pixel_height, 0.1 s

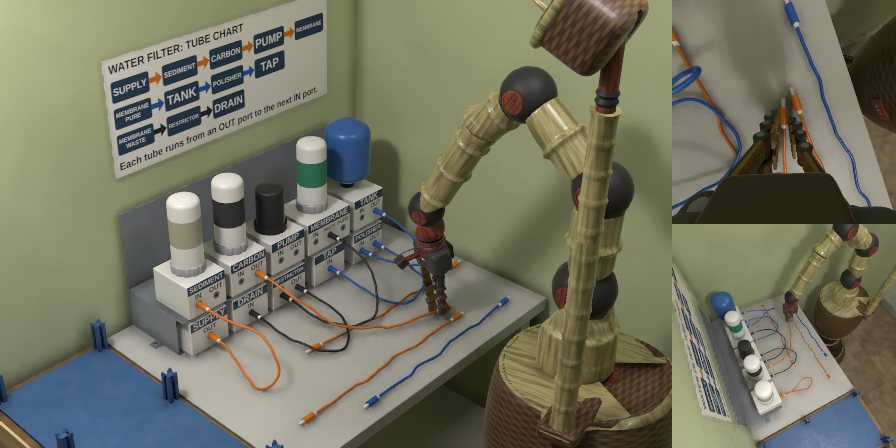R 245 1380 2001, 16 98 7, 44 0 -90, 12. Camera 1418, 0 50 87, 100 0 0

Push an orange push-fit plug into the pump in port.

R431288086500477500488
